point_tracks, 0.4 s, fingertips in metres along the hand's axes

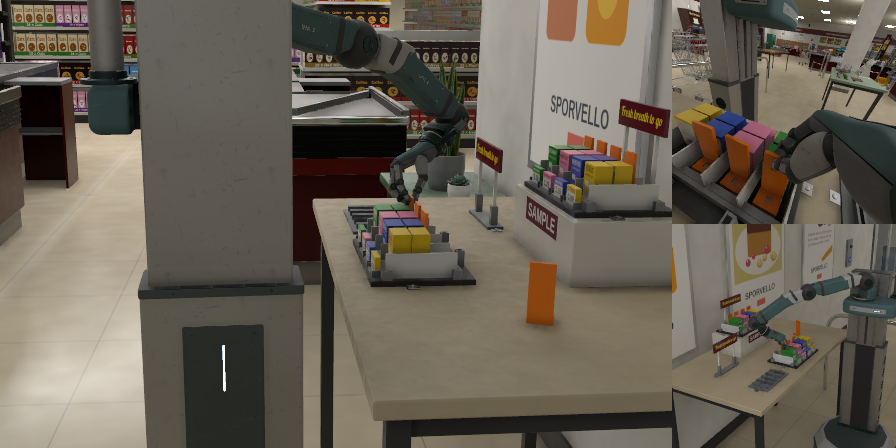R 165 -58 1876, 3 95 -32, -99 -2 -15, 0, tips 16 40 123, 21 54 125, 4 53 124. Base. Camera 1348, 1 -97 -24
0: (406.9, 146.7, 1.915)
1: (414.5, 196.9, 1.877)
2: (405.6, 196.7, 1.874)
3 thumb: (0.016, 0.040, 0.123)
4 index: (0.021, 0.054, 0.125)
5 middle: (0.004, 0.053, 0.124)
base: (0.000, 0.000, 0.000)

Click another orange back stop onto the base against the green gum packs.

0: (406.3, 154.2, 1.919)
1: (413.8, 204.4, 1.881)
2: (404.9, 204.2, 1.878)
3 thumb: (0.023, 0.084, 0.093)
4 index: (0.019, 0.025, 0.107)
5 middle: (0.005, 0.035, 0.114)
base: (0.000, 0.000, -0.001)
